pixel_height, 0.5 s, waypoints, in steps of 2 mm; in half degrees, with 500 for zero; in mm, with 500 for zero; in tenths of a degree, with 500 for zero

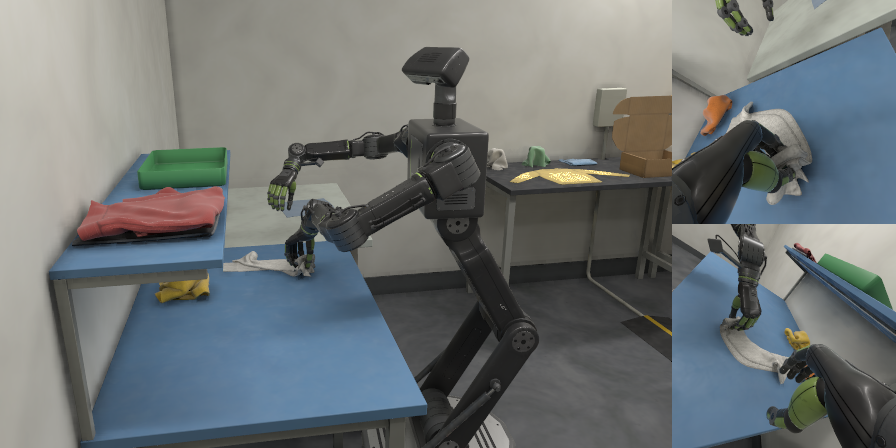R -192 602 2018, -10 97 -23, -34 -25 -91, 51, tips 15 14 124, 21 80 125, 4 80 125, -13 81 121, -28 82 110. L -111 719 1763, 5 100 -5, 67 -7 -74, 6, tips 15 -35 125, 21 -56 125, 5 -56 126, -13 -57 122, -28 -59 109. Base. Camera 1574, 0 31 95, 100 1 0

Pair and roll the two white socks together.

R284206486500500500499t500500500i500500500m500500500r500500500l500500500 L311265431481500483494t500495498i500502499m500501499r500500500l500500500 B500500500
